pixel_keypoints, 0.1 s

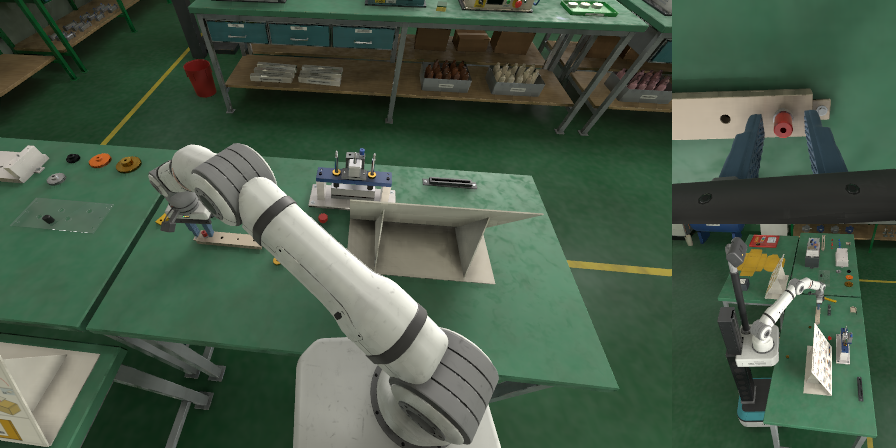R -399 24 886, 0 59 80, -100 -4 3, 32. Base. Head -2 53. Camera 764, 0 -60 -80

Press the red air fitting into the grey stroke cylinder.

R351472500 B500500500 E501500
